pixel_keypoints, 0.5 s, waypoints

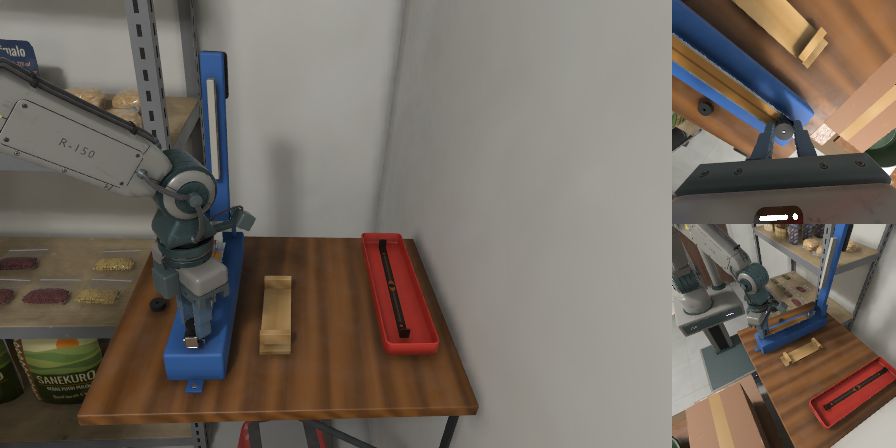R -204 142 670, -7 85 52, 74 40 -54, 27. Base. Camera 575, 7 -85 -53

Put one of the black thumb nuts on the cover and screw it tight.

R351543502340645475377642527 B500500500
